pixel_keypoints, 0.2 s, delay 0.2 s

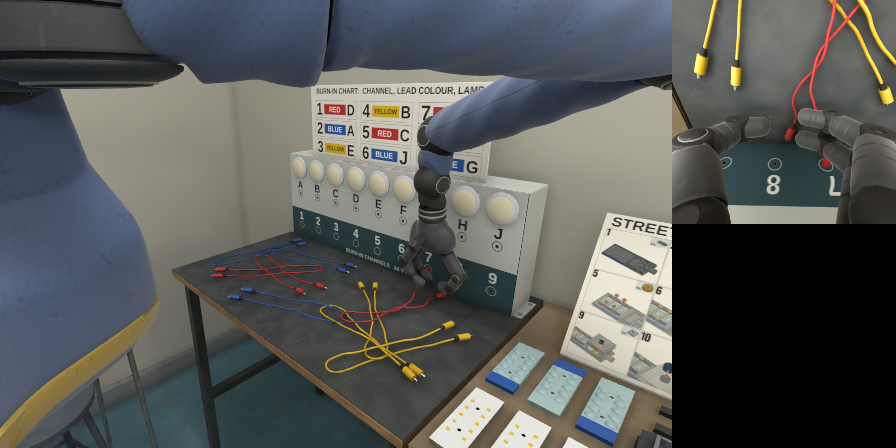R 233 149 941, 11 91 40, -66 -23 71, 30, tips 0 -27 159, 15 25 160, -15 26 160. Base. Camera 511, -1 -94 -33

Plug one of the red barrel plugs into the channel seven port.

R594538524600606531586599518t500504500i500495500m500495500 B500500500
